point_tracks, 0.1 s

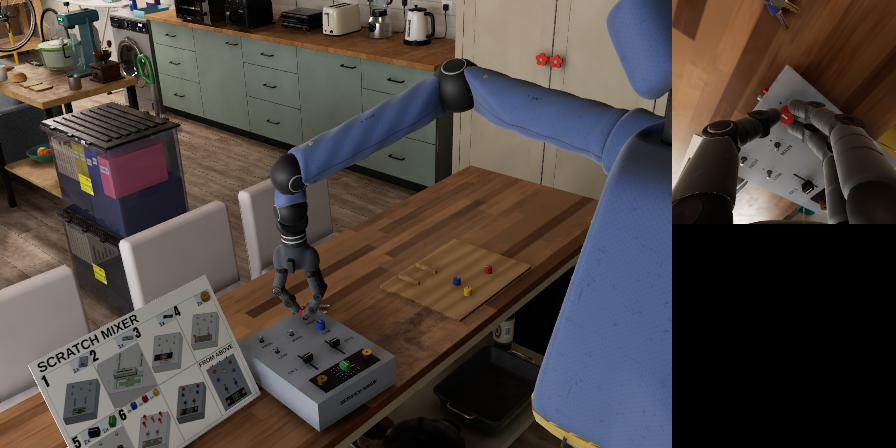R -84 201 1777, 7 89 44, 97 4 -24, 8, tips 0 -15 176, 15 14 177, -15 15 177. Base. Camera 1087, -5 -89 -45
0: (295.8, 262.5, 1.724)
1: (295.0, 304.9, 1.781)
2: (305.9, 305.7, 1.774)
3: (0.000, -0.015, 0.176)
4: (0.015, 0.014, 0.177)
5: (-0.015, 0.015, 0.177)
base: (0.000, 0.000, 0.000)

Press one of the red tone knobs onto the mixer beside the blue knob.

0: (295.9, 263.4, 1.723)
1: (296.6, 305.9, 1.779)
2: (304.5, 306.4, 1.774)
3: (0.000, -0.006, 0.172)
4: (0.015, 0.007, 0.175)
5: (-0.015, 0.006, 0.174)
